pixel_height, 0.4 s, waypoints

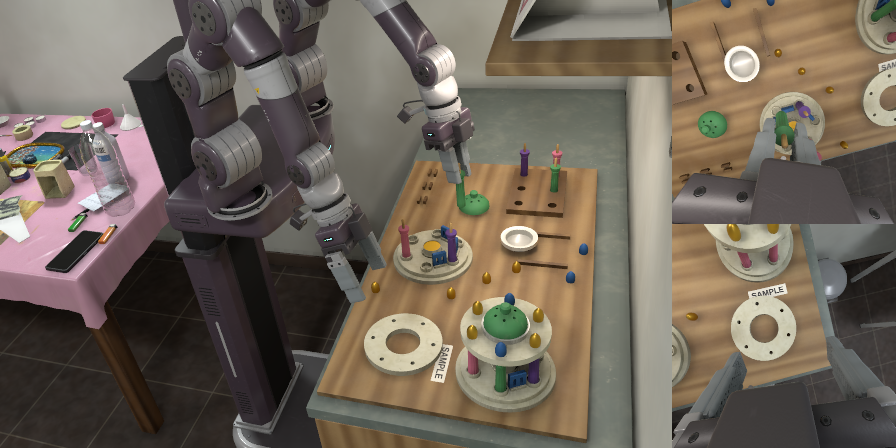R -54 747 865, 30 92 -26, -38 -13 -92, 94. L 143 715 1112, 16 98 -15, -71 0 -71, 22. Base. Camera 944, -8 58 81, 99 14 0

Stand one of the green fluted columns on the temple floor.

R366277197 L423207187499522501494 B500500500
